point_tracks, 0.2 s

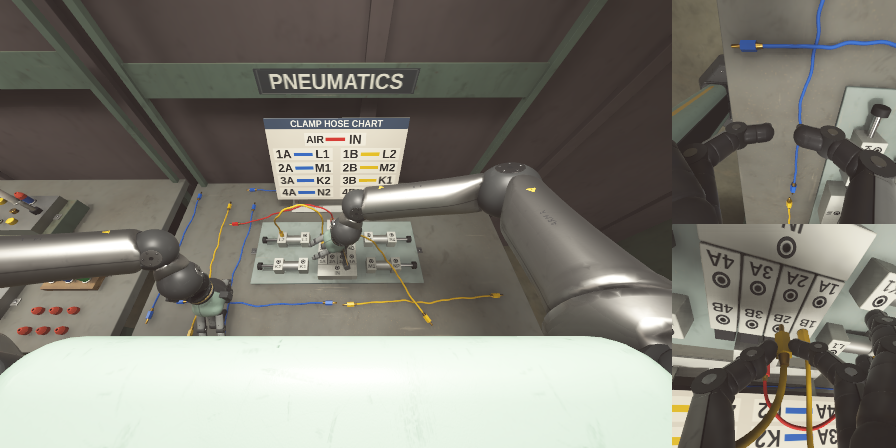R -7 71 787, -15 24 96, -93 28 -21, 8, tips 0 -14 143, 23 78 145, 0 11 145, -23 78 145. L -314 238 644, -1 54 84, 1 -84 54, 16, tips 0 17 129, 23 -102 129, 0 -16 130, -23 -103 129. Base. Head 0 57. Camera 818, 0 -54 -84
0: (338.4, 237.1, 0.672)
1: (336.5, 242.1, 0.790)
2: (329.2, 244.5, 0.784)
3: (0.000, -0.014, 0.143)
4: (0.023, 0.078, 0.145)
5: (0.000, 0.011, 0.145)
6: (-0.023, 0.078, 0.145)
10: (206.4, 294.4, 0.543)
11: (227.6, 299.5, 0.654)
12: (224.1, 312.4, 0.634)
13: (0.000, 0.017, 0.129)
14: (0.023, -0.102, 0.129)
15: (0.000, -0.016, 0.130)
16: (-0.023, -0.103, 0.129)
base: (0.000, 0.000, 0.000)
head: (0.000, 0.999)

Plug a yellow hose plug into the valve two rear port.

0: (337.2, 231.0, 0.693)
1: (334.5, 237.0, 0.810)
2: (329.3, 238.7, 0.806)
3: (0.000, 0.015, 0.126)
5: (0.000, -0.031, 0.114)
10: (206.3, 294.6, 0.544)
11: (227.6, 299.8, 0.654)
12: (224.2, 312.5, 0.635)
